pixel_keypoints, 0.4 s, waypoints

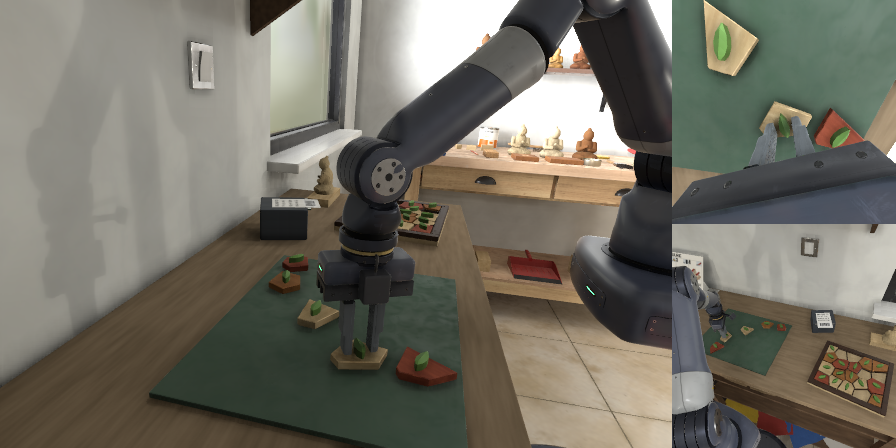R 30 152 543, -5 95 30, 97 -2 25, 24. Base. Camera 344, 5 -95 -30

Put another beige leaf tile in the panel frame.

R529545500515675506530672494 B500500500
